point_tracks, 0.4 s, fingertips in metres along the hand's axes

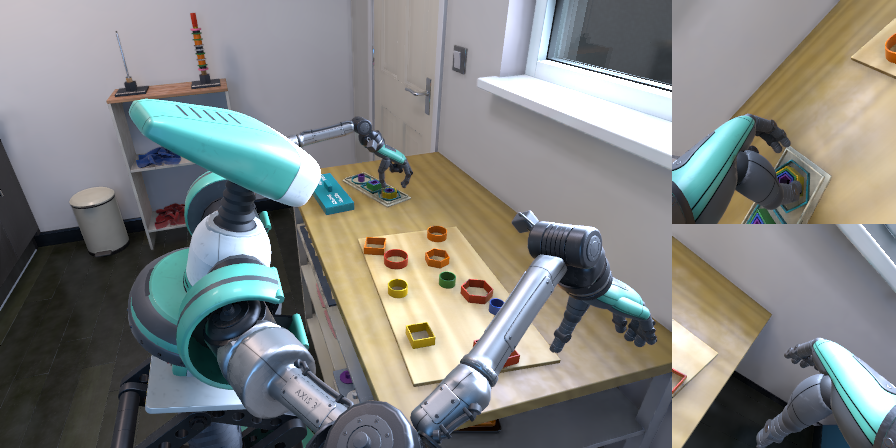R 383 169 679, 5 87 50, 97 -16 19, 96, tips 15 -12 123, 21 106 124, 4 106 125, -13 107 122, -28 104 102. L 188 -131 1471, 3 85 52, -100 7 -5, 48, tips 15 -16 124, 24 -78 125, 6 -78 125, -10 -41 66, -21 -39 59. Base. Camera 696, -5 -87 -50
0: (611.1, 270.6, 0.619)
1: (556.7, 344.1, 0.668)
2: (623.4, 327.8, 0.690)
3 thumb: (0.015, -0.012, 0.123)
4 index: (0.021, 0.106, 0.124)
5 middle: (0.004, 0.106, 0.125)
6 ring: (-0.013, 0.107, 0.122)
7 little: (-0.028, 0.104, 0.102)
10: (394.1, 147.7, 1.409)
11: (382.5, 183.2, 1.469)
12: (403.2, 181.9, 1.472)
13 thumb: (0.015, -0.016, 0.124)
14 index: (0.024, -0.078, 0.125)
15 middle: (0.006, -0.078, 0.125)
16 ring: (-0.010, -0.041, 0.066)
17 little: (-0.021, -0.039, 0.059)
base: (0.000, 0.000, 0.000)

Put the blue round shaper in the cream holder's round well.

0: (611.4, 270.6, 0.619)
1: (556.9, 344.1, 0.668)
2: (623.6, 327.7, 0.690)
10: (408.0, 157.9, 1.321)
11: (396.1, 195.7, 1.379)
12: (416.0, 193.7, 1.386)
13 thumb: (0.015, -0.018, 0.124)
14 index: (0.024, -0.076, 0.125)
15 middle: (0.006, -0.075, 0.125)
16 ring: (-0.010, -0.040, 0.066)
17 little: (-0.021, -0.039, 0.060)
